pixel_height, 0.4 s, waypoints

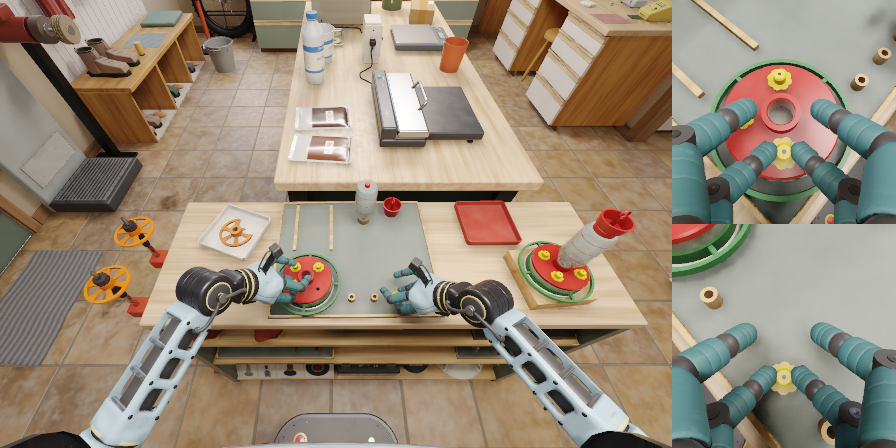R 140 633 292, -50 73 46, 67 0 74, 36, tips 19 -26 131, 19 26 131, -19 12 132, -19 -13 132. L -93 591 299, 52 71 47, 67 -1 -74, 36, tips 19 26 131, 19 -26 131, -19 -12 132, -19 13 133. Base. Head 0 53. Camera 685, 0 80 61, 100 0 0

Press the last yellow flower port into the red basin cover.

R395287051500500500501t500500500i500500500m500487495r500513495 L294277089500501500501i500500500m500513495r500487495 B500500500
